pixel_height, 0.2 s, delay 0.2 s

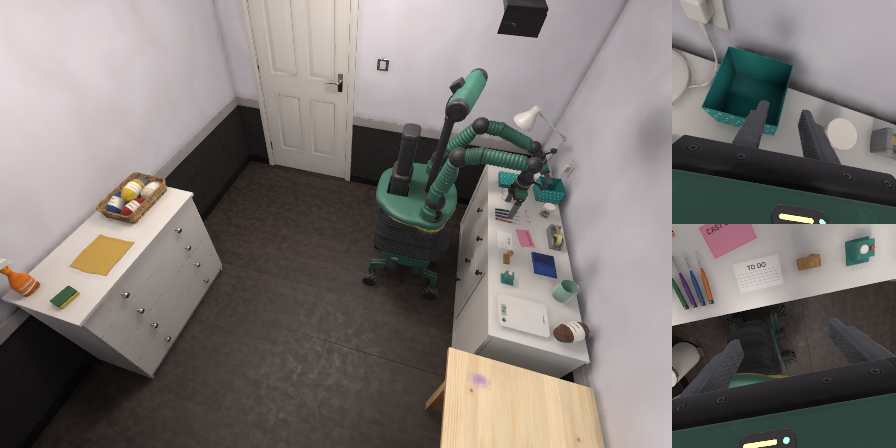R 860 1156 1126, 0 100 0, -27 0 -96, 110. L 1259 1268 1471, 63 76 -12, -18 0 -98, 40. Base. Camera 1447, 0 75 66, 100 0 0

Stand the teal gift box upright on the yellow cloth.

R508207291 L549183143501505500500
